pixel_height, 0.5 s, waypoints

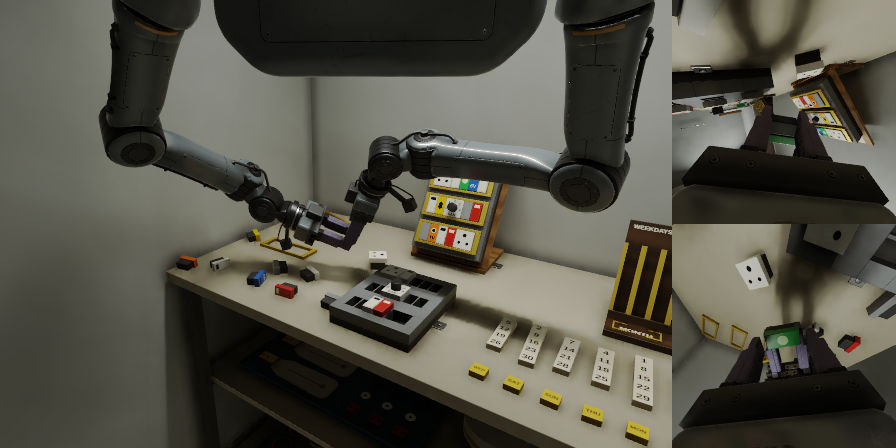R 39 370 956, -29 87 41, -21 36 -91, 60. L 27 401 972, 92 39 -6, 21 -36 91, 35. Base. Camera 500, 0 35 94, 100 1 0

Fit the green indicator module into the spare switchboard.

R352228127500500500463 L347237099500500500465 B500500500
